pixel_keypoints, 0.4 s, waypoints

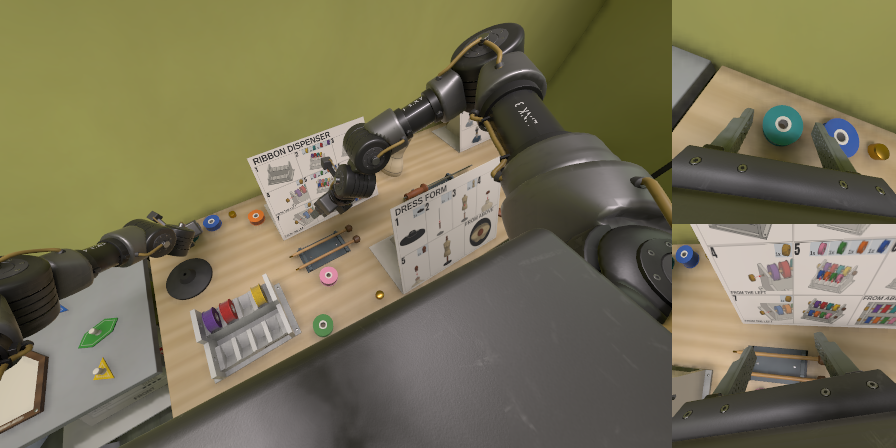R -33 -53 714, -36 20 91, 70 -60 40, 78. L -520 30 816, -46 -6 89, 77 -53 36, 78. Base. Camera 737, 0 -56 -83

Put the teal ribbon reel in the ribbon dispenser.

R503454500 L350523532362509521343524536 B500500500
